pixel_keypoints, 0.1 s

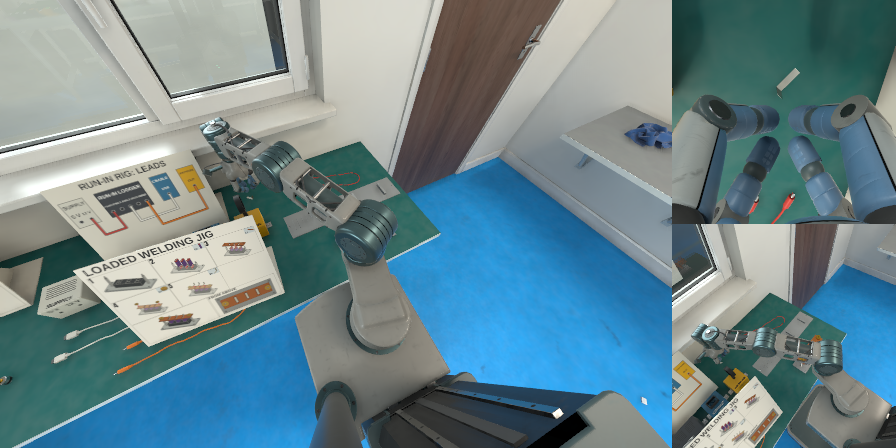R -358 -159 909, 1 44 90, 27 -86 43, 18, tips 0 -19 157, 19 0 157, 0 18 158, -19 0 157. Base. Head -23 57. Camera 768, 0 -54 -84

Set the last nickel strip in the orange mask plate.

R399410503409446504413435503t500500500i500500500m500500500r500500500 B500500500 E500500
